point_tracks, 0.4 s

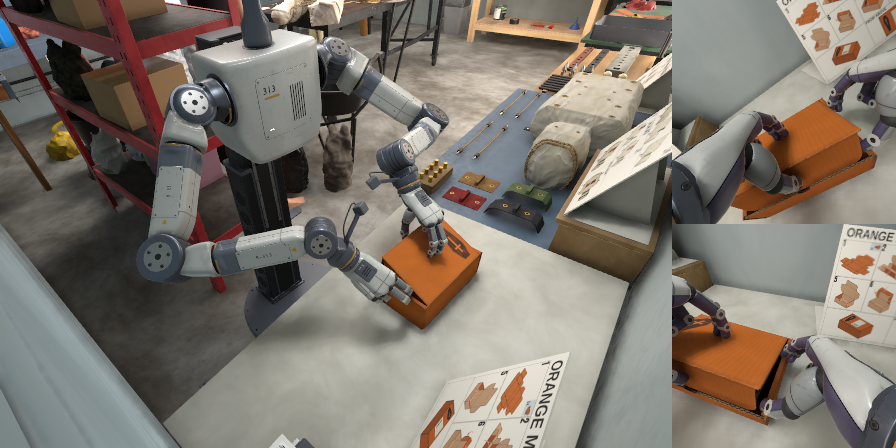R 127 142 880, 40 40 82, 69 46 -56, 73, tips 23 4 124, 25 92 125, 6 92 125, -10 41 65, -21 39 58. L 203 52 926, 0 85 53, -69 -38 61, 65, tips 14 -6 125, 24 -85 125, 6 -87 124, -10 -40 66, -21 -39 60. Base. Camera 1555, -5 -76 -65
0: (373.3, 268.2, 0.781)
1: (374.6, 273.2, 0.906)
2: (405.2, 294.9, 0.854)
3: (0.023, 0.004, 0.124)
4: (0.025, 0.092, 0.125)
5: (0.006, 0.092, 0.125)
6: (-0.010, 0.041, 0.065)
7: (-0.021, 0.039, 0.058)
10: (423.9, 201.3, 0.862)
11: (403.9, 237.1, 0.952)
12: (432.3, 251.5, 0.900)
13: (0.014, -0.006, 0.125)
14: (0.024, -0.085, 0.125)
15: (0.006, -0.087, 0.124)
16: (-0.010, -0.040, 0.066)
17: (-0.021, -0.039, 0.060)
base: (0.000, 0.000, 0.000)

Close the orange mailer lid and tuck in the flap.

0: (374.3, 272.4, 0.790)
1: (374.2, 276.5, 0.915)
2: (404.8, 298.9, 0.864)
3: (0.016, 0.003, 0.124)
4: (0.023, 0.092, 0.125)
5: (0.006, 0.091, 0.125)
10: (419.4, 204.3, 0.879)
11: (407.6, 243.9, 0.956)
12: (428.5, 252.5, 0.914)
13: (0.015, -0.021, 0.123)
14: (0.023, -0.077, 0.125)
15: (0.006, -0.080, 0.124)
16: (-0.010, -0.040, 0.061)
17: (-0.020, -0.040, 0.055)
